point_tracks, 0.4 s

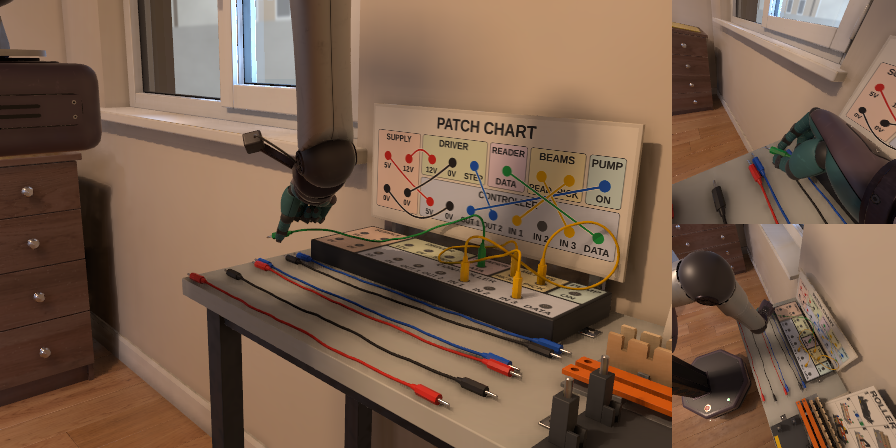R -86 10 1036, -39 76 52, 18 -49 85, 1, tips 16 35 125, 16 57 126, 6 44 66, -10 42 59, -21 41 53. Base. Camera 332, 1 -97 -25
0: (309.2, 169.9, 0.974)
1: (280.7, 232.6, 1.027)
2: (283.9, 226.2, 1.045)
3: (0.016, 0.035, 0.125)
4: (0.016, 0.057, 0.126)
5: (0.006, 0.044, 0.066)
6: (-0.010, 0.042, 0.059)
7: (-0.021, 0.041, 0.053)
base: (0.000, 0.000, 0.000)

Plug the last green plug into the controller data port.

0: (325.2, 174.6, 0.966)
1: (300.4, 228.3, 1.043)
2: (306.6, 221.8, 1.057)
3: (0.018, 0.042, 0.123)
4: (0.017, 0.051, 0.124)
5: (0.006, 0.044, 0.067)
7: (-0.021, 0.040, 0.053)
